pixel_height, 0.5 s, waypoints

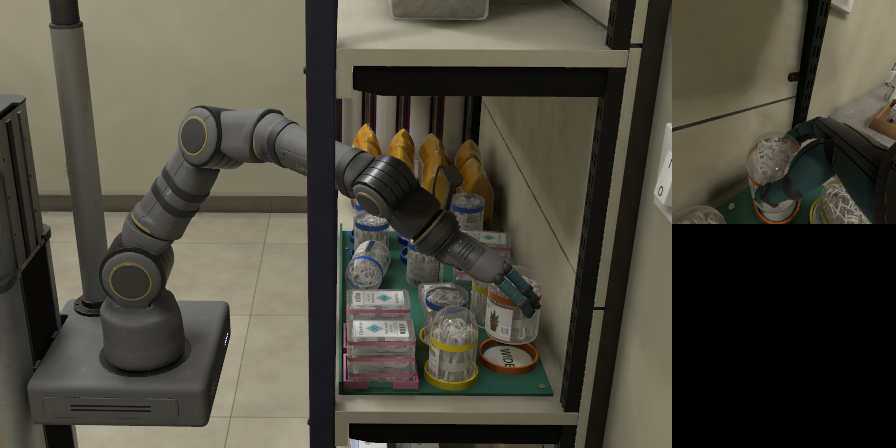R 228 534 1000, 56 77 32, 49 0 -87, 62, tips 13 2 105, 18 77 105, 3 76 105. Base. Camera 631, 0 40 92, 100 0 0

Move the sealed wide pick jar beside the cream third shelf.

R511306078500500500485t501513500i500492501m500495499 B500500500
